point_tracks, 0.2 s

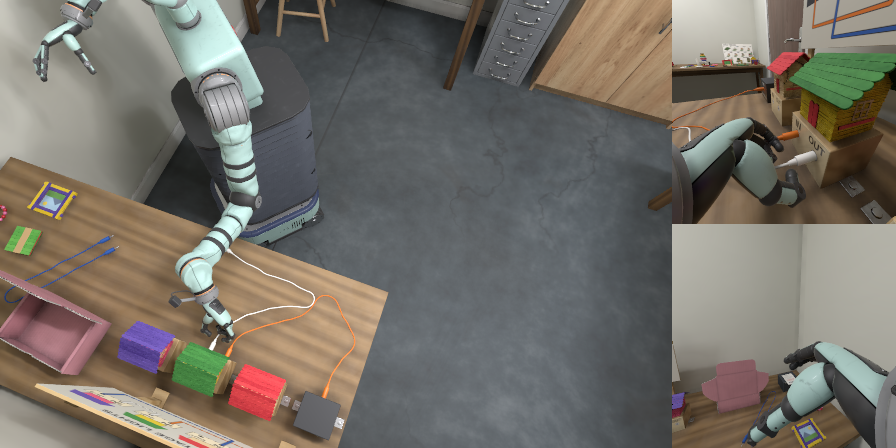R -616 -347 974, 17 94 29, -87 28 -40, 81, tips 13 -10 103, 18 89 104, 3 90 105. L -322 309 1138, -25 88 41, -94 -33 13, 17, tips 14 -19 90, 14 -60 91, 5 -37 64. Base. Camera 1210, 0 -38 -92
0: (48.1, 15.5, 0.940)
1: (91.2, 69.2, 0.994)
2: (41.9, 75.1, 0.954)
3: (0.013, -0.010, 0.103)
4: (0.018, 0.089, 0.104)
5: (0.003, 0.090, 0.105)
10: (221.4, 302.3, 1.089)
11: (208.9, 335.6, 1.140)
12: (221.4, 340.7, 1.135)
13: (0.014, -0.019, 0.090)
14: (0.014, -0.060, 0.091)
15: (0.005, -0.037, 0.064)
base: (0.000, 0.000, 0.000)

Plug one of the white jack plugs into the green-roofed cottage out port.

0: (48.2, 15.4, 0.940)
1: (91.2, 69.1, 0.994)
2: (41.9, 75.0, 0.954)
10: (222.7, 292.1, 1.075)
11: (210.1, 326.4, 1.126)
12: (222.7, 331.4, 1.121)
15: (0.005, -0.037, 0.062)
